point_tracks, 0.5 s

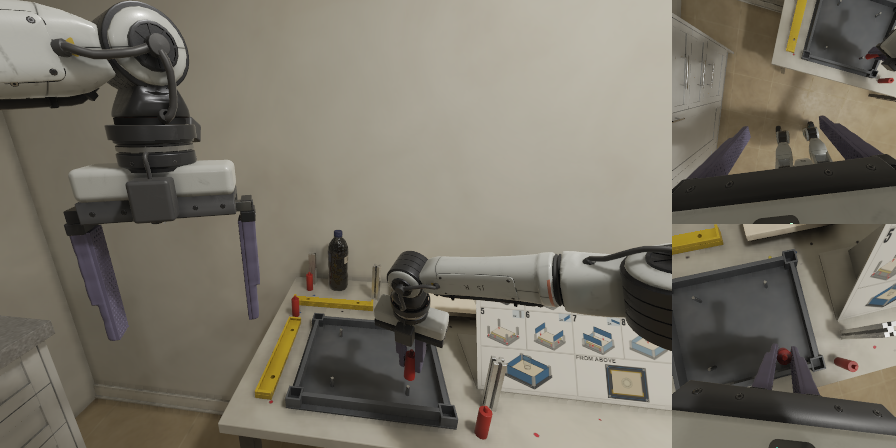R 161 296 642, 15 82 55, 87 16 -47, 23. L -165 101 334, 0 95 33, 97 -8 24, 128. Base. Head -15 19. Camera 1386, 0 -95 -33
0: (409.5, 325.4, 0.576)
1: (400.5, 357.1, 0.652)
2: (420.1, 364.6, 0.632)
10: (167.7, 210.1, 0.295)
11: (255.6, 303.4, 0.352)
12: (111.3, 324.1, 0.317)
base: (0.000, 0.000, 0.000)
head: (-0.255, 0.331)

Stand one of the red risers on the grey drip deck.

0: (409.0, 331.2, 0.580)
1: (405.0, 363.5, 0.652)
2: (414.2, 367.1, 0.642)
10: (167.7, 210.1, 0.295)
11: (255.6, 303.4, 0.352)
12: (111.3, 324.1, 0.316)
